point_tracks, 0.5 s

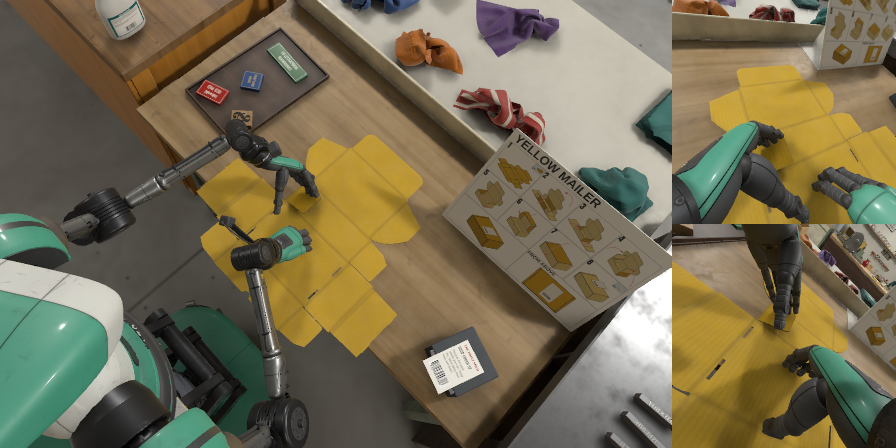R -131 66 1204, -12 38 91, 71 -61 35, 80, tips 15 -1 124, 21 95 125, 5 94 124, -12 95 122, -28 96 107. L -97 -56 1204, 15 90 42, -73 38 -56, 96, tips 15 12 123, 21 -106 124, 4 -106 126, -12 -106 122, -28 -104 102. Base. Camera 1183, 5 -34 -94
0: (283.0, 232.0, 1.094)
1: (266.2, 263.1, 1.187)
2: (296.8, 237.3, 1.222)
3: (0.015, -0.001, 0.124)
4: (0.021, 0.095, 0.125)
5: (0.005, 0.094, 0.124)
6: (-0.012, 0.095, 0.122)
7: (-0.028, 0.096, 0.107)
10: (285.9, 153.1, 1.153)
11: (276.4, 208.7, 1.171)
12: (313.2, 191.7, 1.236)
13: (0.015, 0.012, 0.123)
14: (0.021, -0.106, 0.124)
15: (0.004, -0.106, 0.126)
16: (-0.012, -0.106, 0.122)
17: (-0.028, -0.104, 0.102)
base: (0.000, 0.000, 0.000)

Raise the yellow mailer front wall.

0: (284.2, 233.3, 1.106)
1: (266.1, 265.3, 1.194)
2: (296.3, 240.4, 1.233)
4: (0.021, 0.092, 0.125)
5: (0.004, 0.095, 0.127)
10: (247.2, 125.5, 1.170)
11: (246.1, 180.6, 1.155)
12: (285.4, 165.3, 1.220)
14: (0.022, -0.106, 0.125)
16: (-0.013, -0.107, 0.122)
